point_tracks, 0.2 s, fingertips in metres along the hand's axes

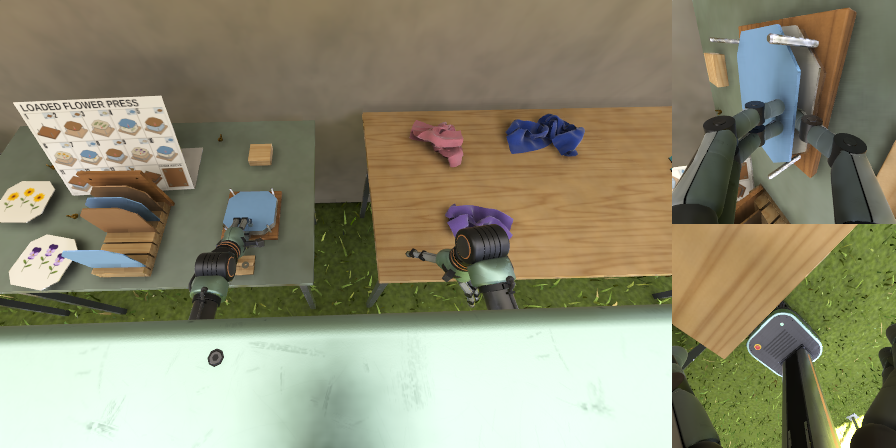R 276 143 720, 1 45 89, 77 57 -29, 126, tips 0 -98 130, 12 96 133, -12 96 132. L -277 12 837, -1 -37 93, 1 93 37, 5, tips 0 14 148, 12 -8 146, -12 -8 146. Base. Camera 803, 0 -45 -89
0: (456.1, 262.2, 0.613)
1: (415.1, 259.8, 0.742)
2: (463.2, 294.3, 0.699)
3 thumb: (0.000, -0.098, 0.130)
4 index: (0.012, 0.096, 0.133)
5 middle: (-0.012, 0.096, 0.132)
10: (232.5, 244.1, 0.726)
11: (246.3, 230.5, 0.842)
12: (245.2, 223.2, 0.832)
13 thumb: (0.000, 0.014, 0.148)
14 index: (0.012, -0.008, 0.146)
15 middle: (-0.012, -0.008, 0.146)
base: (0.000, 0.000, 0.000)

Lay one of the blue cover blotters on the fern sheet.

0: (456.2, 262.2, 0.613)
1: (415.1, 259.7, 0.742)
2: (463.2, 294.3, 0.699)
4 index: (0.012, 0.097, 0.132)
5 middle: (-0.012, 0.097, 0.132)
10: (232.0, 245.8, 0.722)
11: (246.2, 233.5, 0.840)
12: (244.7, 223.3, 0.827)
13 thumb: (0.000, 0.019, 0.146)
14 index: (0.012, -0.015, 0.146)
15 middle: (-0.012, -0.015, 0.146)
